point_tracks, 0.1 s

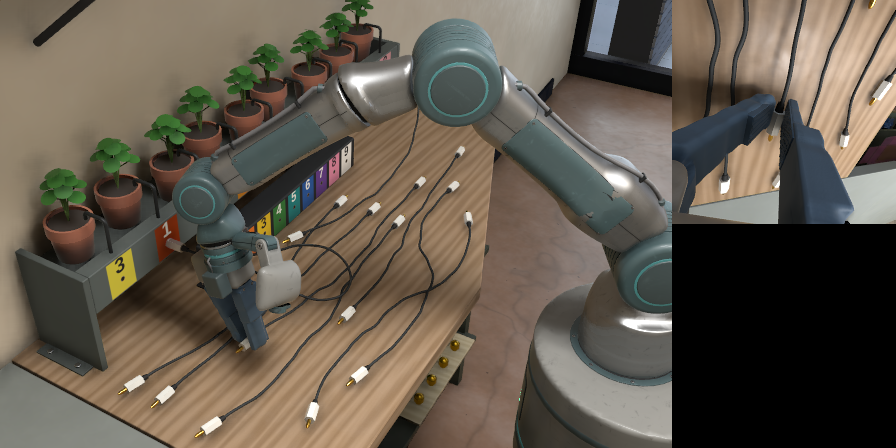R -121 171 1220, 24 88 42, 78 9 -63, 12. Base. Camera 886, 1 -81 -58
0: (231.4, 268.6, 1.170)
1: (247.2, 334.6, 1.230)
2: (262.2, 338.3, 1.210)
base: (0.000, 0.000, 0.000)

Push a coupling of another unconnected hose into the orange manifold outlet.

0: (234.1, 225.5, 1.161)
1: (250.2, 296.3, 1.214)
2: (257.9, 299.5, 1.199)
